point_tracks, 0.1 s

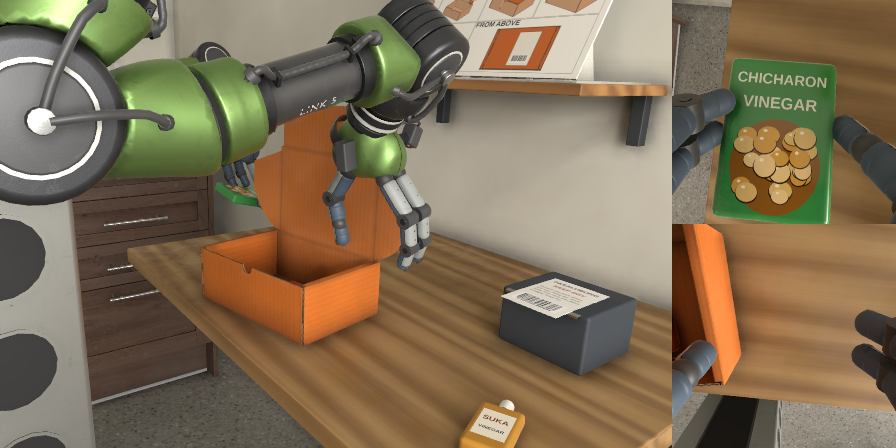R 46 22 666, 9 92 38, 73 20 -65, 86, tips 0 -52 146, 12 51 147, -12 51 147. L -163 -62 1070, 8 75 65, 61 48 -63, 62, tips 0 38 145, 12 -38 147, -12 -44 147. Base. Camera 1135, 3 -97 -26
0: (366.7, 143.1, 0.621)
1: (340.6, 232.7, 0.701)
2: (410.3, 252.2, 0.632)
3: (0.000, -0.052, 0.146)
4: (0.012, 0.051, 0.147)
5: (-0.012, 0.051, 0.147)
10: (237.4, 136.3, 0.991)
11: (260.7, 200.1, 1.044)
12: (238.5, 180.9, 1.095)
13: (0.000, 0.038, 0.145)
14: (0.012, -0.038, 0.147)
15: (-0.012, -0.044, 0.147)
base: (0.000, 0.000, 0.000)

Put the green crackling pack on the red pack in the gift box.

0: (366.5, 143.1, 0.621)
1: (340.5, 232.6, 0.701)
2: (410.3, 252.2, 0.632)
3: (0.000, -0.053, 0.146)
10: (214.0, 136.8, 0.926)
11: (231.3, 203.0, 0.988)
12: (213.0, 183.4, 1.027)
13: (0.000, 0.030, 0.144)
14: (0.012, -0.034, 0.146)
15: (-0.012, -0.033, 0.146)
